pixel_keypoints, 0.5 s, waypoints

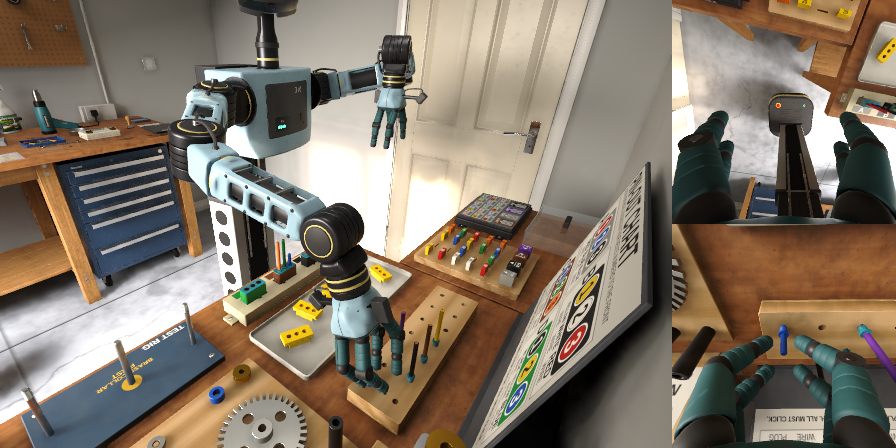R 62 217 500, 30 93 20, 62 -35 70, 21, tips 19 -19 131, 19 18 131, -19 18 131, -19 -18 131. L 148 -240 959, -2 89 46, -48 39 -78, 112, tips 19 66 131, 19 -66 131, -19 -66 131, -19 66 131. Base. Camera 482, 2 -89 -46

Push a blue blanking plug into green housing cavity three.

R517610500537726515544713486t500511500i500490500m500474489r500526489 L556303500 B500500500
